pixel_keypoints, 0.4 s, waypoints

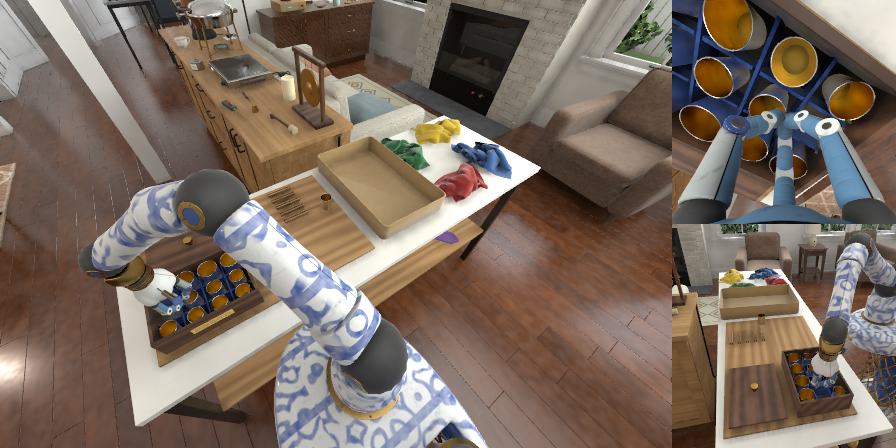R -425 211 710, 11 57 81, -84 49 -23, 0, tips 0 -9 146, 2 5 143, -4 4 145. Base. Camera 756, 0 -64 -77

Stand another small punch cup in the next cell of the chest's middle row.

R316589502351609504340619500t500519489i484488486m519487484 B500500500
